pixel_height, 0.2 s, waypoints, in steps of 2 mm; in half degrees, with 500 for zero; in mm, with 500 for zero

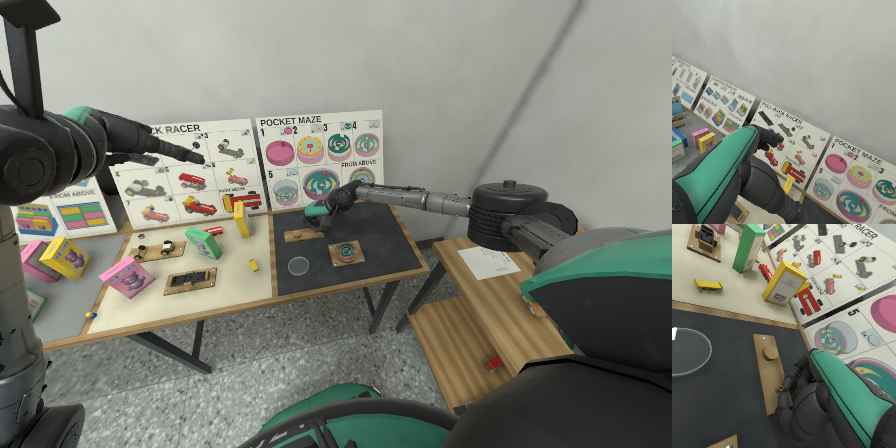R -48 582 497, 1 100 0, -89 1 46, 0, tips 17 37 106, 19 53 108, 6 45 63, -10 41 56, -22 41 51. L -247 185 321, 35 62 70, 87 6 -49, 96, tips 15 12 123, 21 -106 124, 4 -106 125, -13 -107 122, -28 -104 102. Camera 1347, 2 74 67, 100 -3 0

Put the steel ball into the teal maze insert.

R316229384500500500500t502512494i503488492m500500500r500502499l500501500 L167144581
